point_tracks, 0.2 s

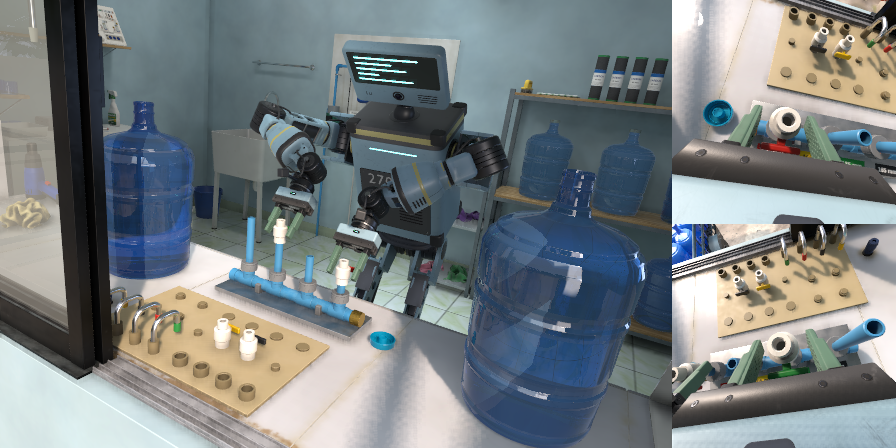R -152 19 1270, -41 85 -34, -86 -22 46, 60. L 17 122 1196, -40 85 -33, -86 -23 46, 60. Base. Camera 608, 10 -95 -29
0: (297.7, 193.1, 1.311)
1: (290.4, 233.5, 1.251)
2: (266.6, 226.7, 1.288)
10: (360.0, 230.5, 1.236)
11: (328.2, 267.0, 1.214)
12: (355.5, 275.7, 1.178)
base: (0.000, 0.000, 0.000)

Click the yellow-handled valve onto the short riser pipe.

0: (298.8, 191.4, 1.313)
1: (291.5, 231.8, 1.254)
2: (267.8, 225.0, 1.291)
10: (360.9, 228.2, 1.239)
11: (329.3, 264.6, 1.217)
12: (356.5, 273.2, 1.181)
